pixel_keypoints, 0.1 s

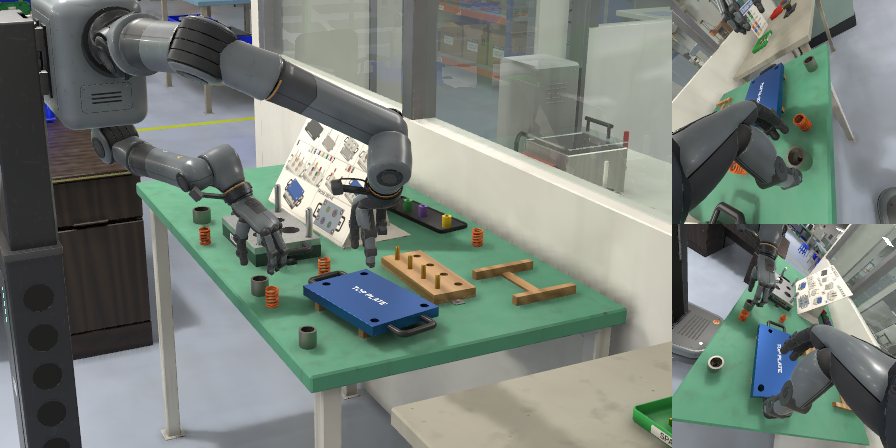R 54 46 1789, 0 94 33, -17 -33 93, 75, tips 17 1 124, 28 92 125, 6 92 124, -13 40 66. L -162 81 2068, 1 94 33, -84 -17 51, 59, tips 16 -9 124, 27 -84 125, 6 -85 125, -13 -40 67. Base. Camera 828, -1 -94 -33

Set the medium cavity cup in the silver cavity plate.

R529442500534551498523522501t500500500i500500500m500500500r500500499 L420476500408553500437563501t500499500i500502500m500502500r500500500 B500500500
